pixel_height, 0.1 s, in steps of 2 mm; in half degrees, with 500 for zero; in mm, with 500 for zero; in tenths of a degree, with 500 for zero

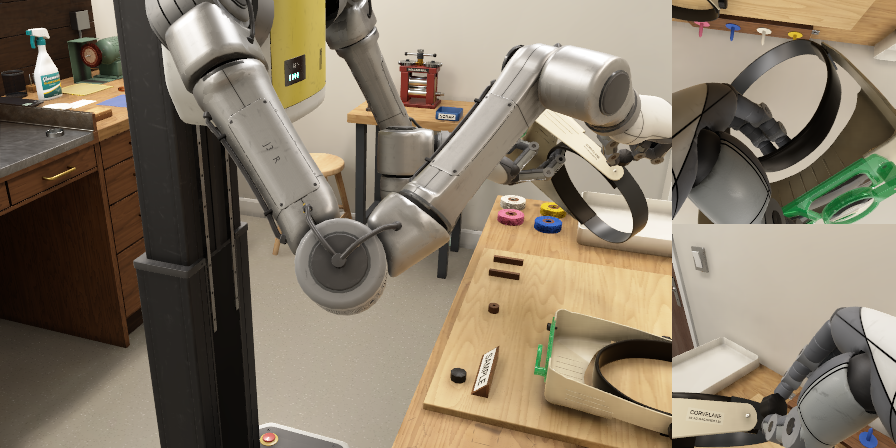R 405 290 893, 11 78 62, 98 -19 7, 7, tips 16 34 134, 17 66 136, 7 49 67, -11 46 60. L 336 315 1069, 83 -45 33, -56 -59 58, 66, tips 12 -9 134, 26 -90 135, 7 -93 135, -11 -47 60. Base. Camera 1466, 0 40 91, 100 0 0

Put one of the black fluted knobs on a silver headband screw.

R624157585499499499493t499516495i502485495m500500500r500500500 L539135576499500500485t502453489i498525496m499524495r500500500 B500500500
